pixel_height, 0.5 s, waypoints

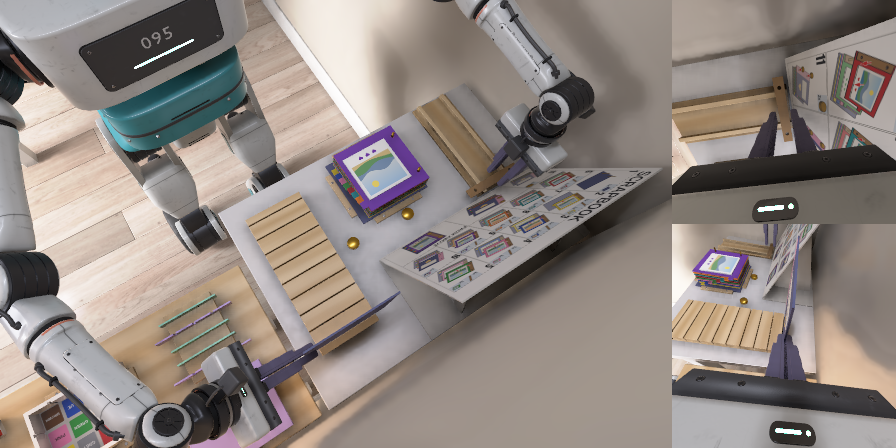R -19 731 24, 64 66 39, 53 0 -85, 2. L 389 806 403, 0 100 0, 51 0 -86, 26. Base. Camera 859, 4 94 33, 100 -4 0

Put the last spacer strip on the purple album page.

R306353128500500500498 L493178028501499500500 B500500500
